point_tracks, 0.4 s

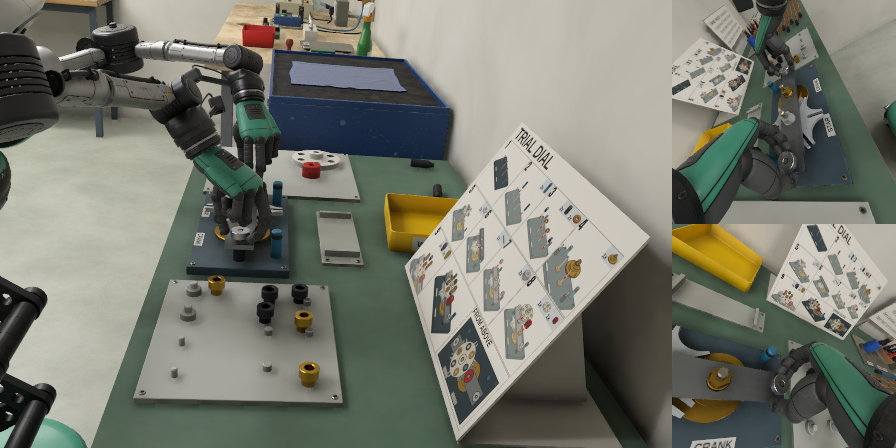R -152 10 1064, -9 91 40, 95 20 -25, 34, tips 16 22 125, 24 71 125, 7 71 125, -10 41 63, -22 40 57. L -170 -95 1298, -10 91 40, -41 -41 82, 33, tips 15 -23 125, 24 -70 125, 6 -71 125, -10 -41 60, -22 -40 55. Base. Camera 505, 9 -91 -40
0: (240.9, 156.9, 1.016)
1: (222.8, 225.9, 1.071)
2: (254.1, 232.9, 1.058)
3: (0.016, 0.022, 0.125)
4: (0.024, 0.071, 0.125)
5: (0.007, 0.071, 0.125)
6: (-0.010, 0.041, 0.063)
7: (-0.022, 0.040, 0.057)
10: (249.5, 112.3, 1.250)
11: (242.4, 168.7, 1.320)
12: (250.7, 178.3, 1.276)
13: (0.015, -0.023, 0.125)
14: (0.024, -0.070, 0.125)
15: (0.006, -0.071, 0.125)
16: (-0.010, -0.041, 0.060)
17: (-0.022, -0.040, 0.055)
base: (0.000, 0.000, 0.000)

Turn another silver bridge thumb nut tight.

0: (241.4, 156.6, 1.014)
1: (221.4, 230.8, 1.052)
2: (254.1, 227.0, 1.076)
3: (0.015, 0.022, 0.125)
6: (-0.010, 0.040, 0.066)
7: (-0.022, 0.040, 0.059)
10: (248.8, 111.9, 1.248)
11: (233.6, 170.4, 1.304)
12: (258.6, 175.9, 1.289)
13: (0.015, -0.022, 0.125)
14: (0.024, -0.071, 0.125)
16: (-0.010, -0.039, 0.064)
17: (-0.021, -0.038, 0.058)
